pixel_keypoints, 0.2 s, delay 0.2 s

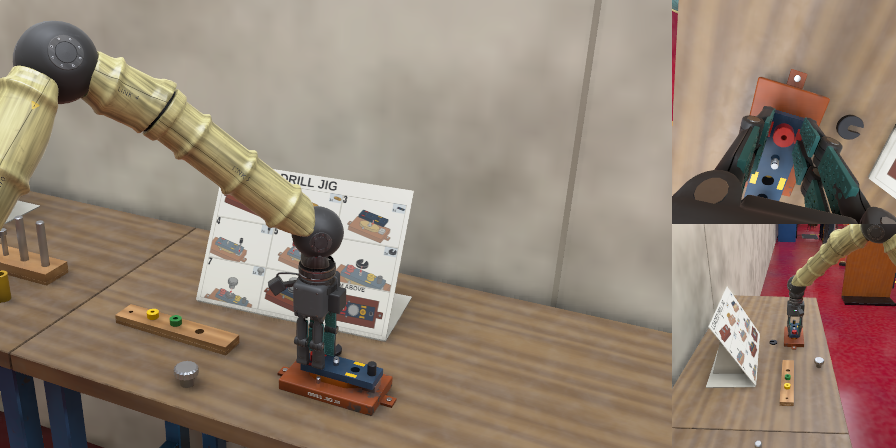R -35 224 1463, -2 91 41, 41 -37 83, 34. Base. Camera 875, 2 -91 -41

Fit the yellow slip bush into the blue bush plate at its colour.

R475574495467676493482651497 B500500500
